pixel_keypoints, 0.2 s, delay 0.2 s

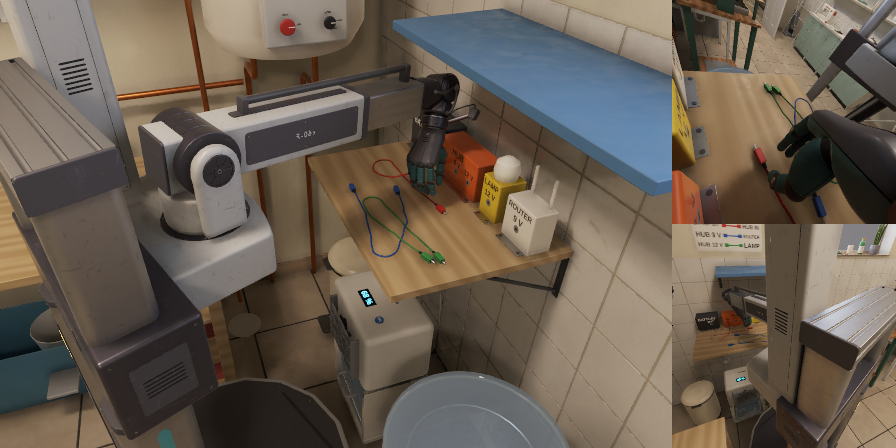R 241 -94 1257, 21 80 57, -55 58 -60, 29, tips 15 26 122, 21 70 123, 4 70 123, -12 71 119, -27 72 108. Base. Camera 722, -2 -81 -58

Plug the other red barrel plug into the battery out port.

R595382496604439497595457493t500500500i500499500m500500500r500500500l500500500 B500500500
